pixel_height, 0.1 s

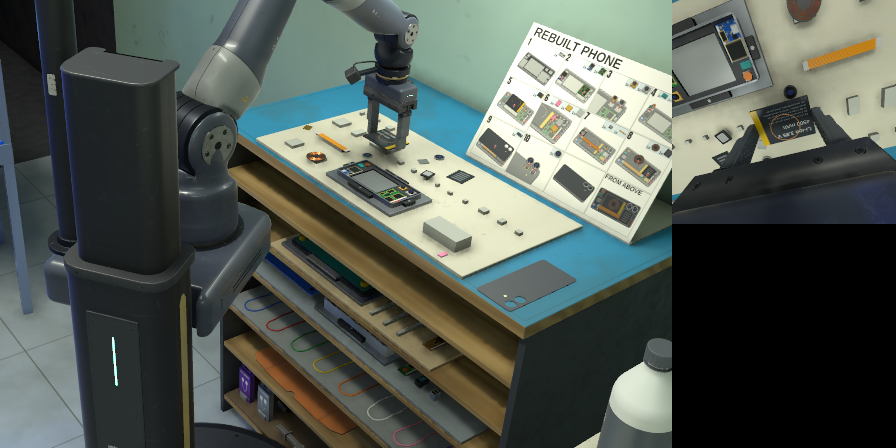R 148 822 1754, 0 100 0, -61 0 79, 77. Base. Camera 879, 3 51 86, 100 -6 0

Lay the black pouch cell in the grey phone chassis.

R382143062500500500497 B500500500
